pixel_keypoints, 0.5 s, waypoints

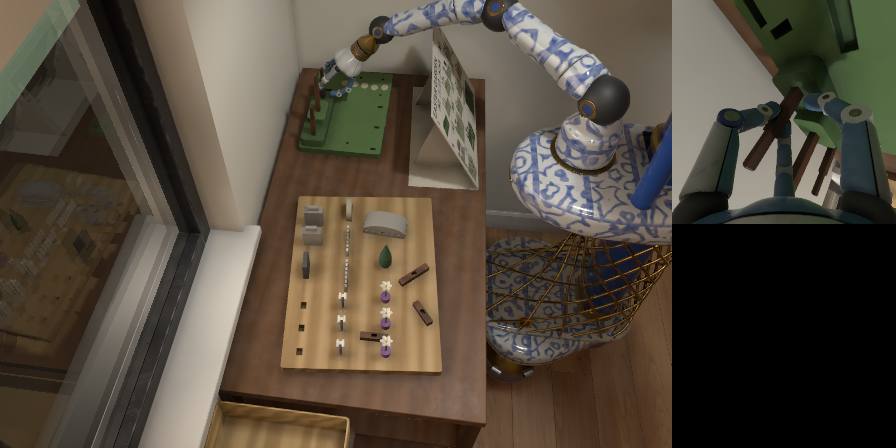R -33 -416 1836, -64 47 61, 26 88 -40, 27, tips 0 -14 146, 29 17 146, -14 9 148. Base. Camera 1299, -4 -61 -79

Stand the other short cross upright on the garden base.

R514258504487289502489301505t500510495i500500500m510486492
